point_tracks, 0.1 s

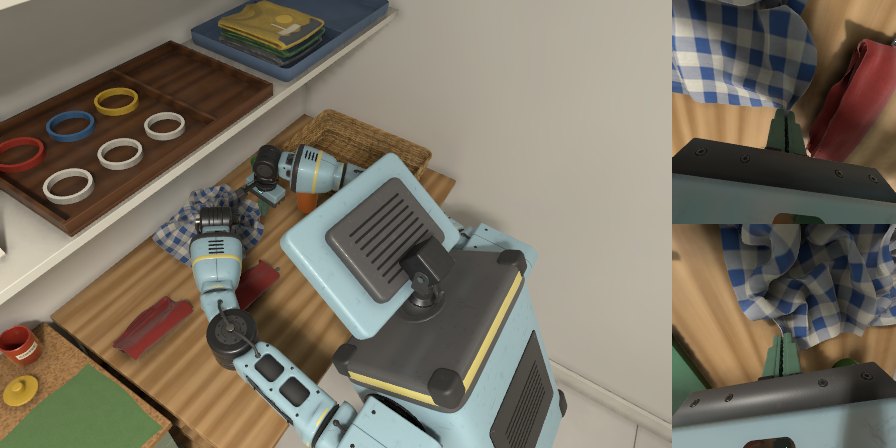R -222 -43 1397, -18 60 78, -81 -54 23, 2. L -317 122 1238, -16 62 77, 81 52 -25, 2. Base. Camera 1867, 7 -67 -74
0: (264.8, 182.8, 1.303)
1: (265.4, 210.9, 1.394)
2: (259.9, 207.1, 1.399)
10: (216.5, 241.8, 1.146)
11: (221.2, 270.0, 1.235)
12: (215.1, 265.6, 1.241)
base: (0.000, 0.000, 0.000)

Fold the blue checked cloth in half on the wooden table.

0: (267.9, 178.8, 1.284)
1: (266.1, 206.1, 1.377)
2: (261.0, 202.4, 1.381)
10: (215.6, 238.7, 1.123)
11: (218.0, 265.7, 1.216)
12: (212.2, 261.2, 1.220)
